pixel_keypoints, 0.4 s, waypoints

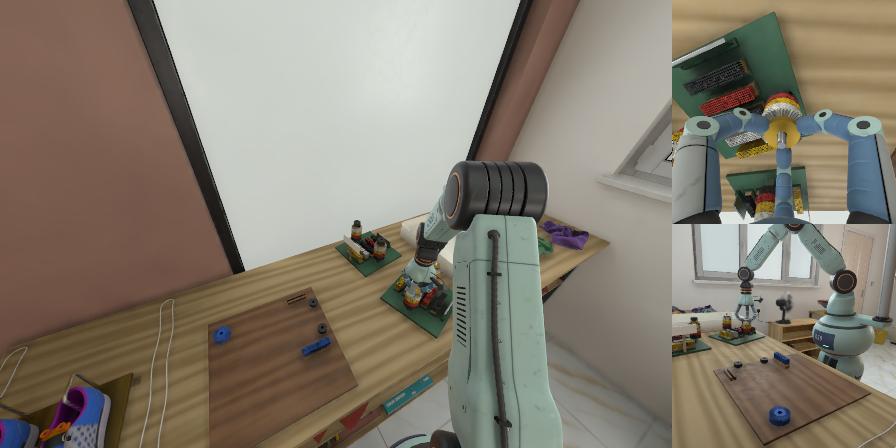R 280 240 802, 0 82 57, -100 -4 5, 33, tips 0 -26 133, 21 12 132, -20 12 132. Base. Camera 780, 0 -81 -58

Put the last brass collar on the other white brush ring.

R583554474585592476566591477t500495500i506503500m494503500 B500500500
